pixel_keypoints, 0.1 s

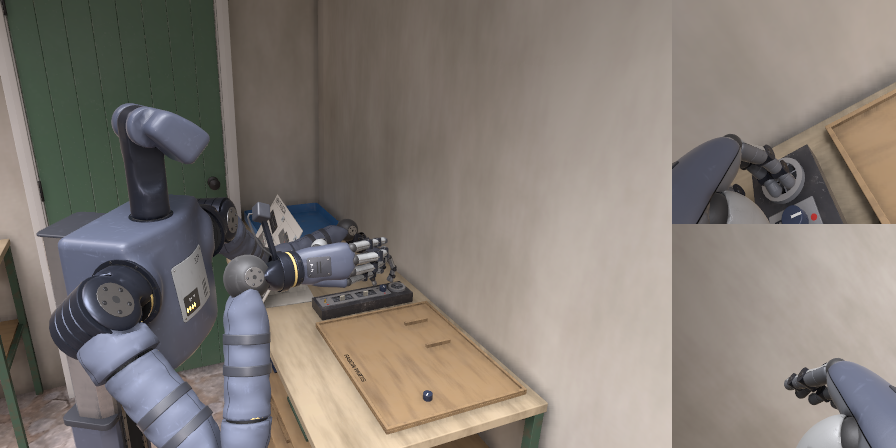R 29 36 948, 37 -19 91, 93 2 -37, 96, tips 15 -12 123, 21 106 124, 4 106 125, -13 107 122, -28 104 102. L 157 189 1751, 11 96 25, -90 20 -39, 44, tips 15 -17 125, 24 -76 126, 7 -76 125, -10 -40 65, -22 -40 58. Base. Camera 871, 0 -94 -35

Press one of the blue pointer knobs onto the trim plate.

R489552500 L539530505534586497552578499t500500500i500500500m500500500r500500500l500501501 B500500500
